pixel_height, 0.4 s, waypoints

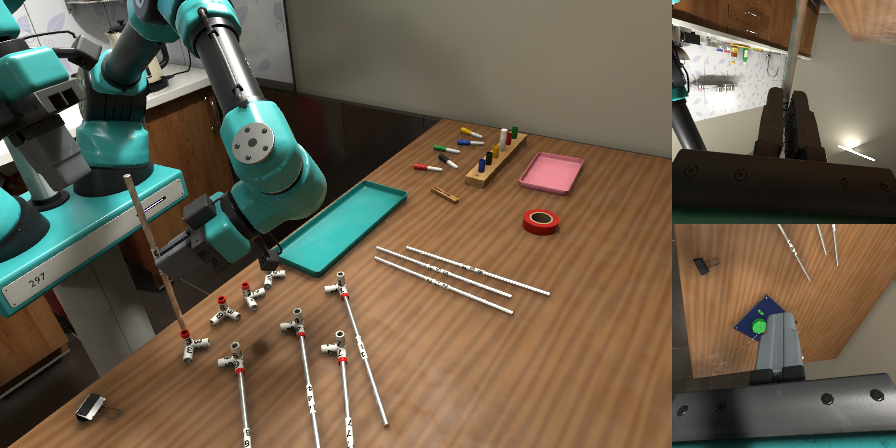R -277 194 413, 33 93 -14, 93 -35 -13, 0. L -245 373 494, -86 43 -26, 29 0 -96, 7. Camera 533, -4 55 83, 100 8 0

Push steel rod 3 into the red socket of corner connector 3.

R074166337502500505500 L171263157499499501493
